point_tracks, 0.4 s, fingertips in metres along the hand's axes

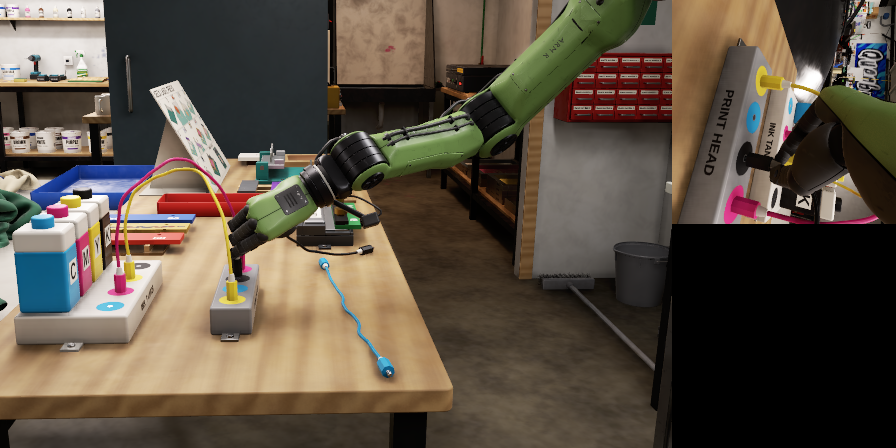R -144 40 1091, -68 50 54, -51 20 -84, 0, tips 15 38 124, 17 55 125, 6 44 65, -10 41 58. Base. Camera 388, 1 -97 -24
0: (290.0, 208.4, 1.026)
1: (241.6, 248.3, 1.099)
2: (233.2, 251.5, 1.082)
3 thumb: (0.015, 0.038, 0.124)
4 index: (0.017, 0.055, 0.125)
5 middle: (0.006, 0.044, 0.065)
6 ring: (-0.010, 0.041, 0.058)
base: (0.000, 0.000, 0.000)

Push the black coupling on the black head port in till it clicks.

0: (293.2, 212.1, 1.031)
1: (243.4, 252.6, 1.101)
2: (235.3, 255.6, 1.084)
3 thumb: (0.016, 0.048, 0.121)
4 index: (0.018, 0.045, 0.121)
5 middle: (0.006, 0.045, 0.063)
6 ring: (-0.010, 0.042, 0.057)
